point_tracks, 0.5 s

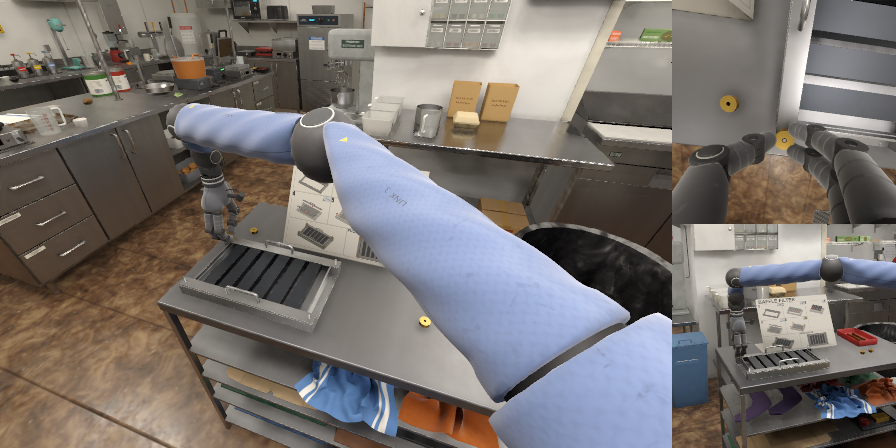R -347 27 940, 0 81 59, -25 57 -78, 14, tips 0 -21 175, 15 15 177, -15 15 177. Head -9 35. Camera 634, 0 -81 -58
0: (217.8, 199.4, 0.869)
1: (229.3, 228.3, 0.953)
2: (223.6, 234.6, 0.927)
3: (0.000, -0.021, 0.175)
4: (0.015, 0.015, 0.177)
5: (-0.015, 0.015, 0.177)
head: (-0.154, 0.617)

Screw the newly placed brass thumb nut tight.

0: (217.4, 199.5, 0.869)
1: (229.4, 231.0, 0.942)
2: (222.8, 232.2, 0.937)
3: (0.000, -0.013, 0.173)
4: (0.015, 0.008, 0.175)
5: (-0.015, 0.008, 0.175)
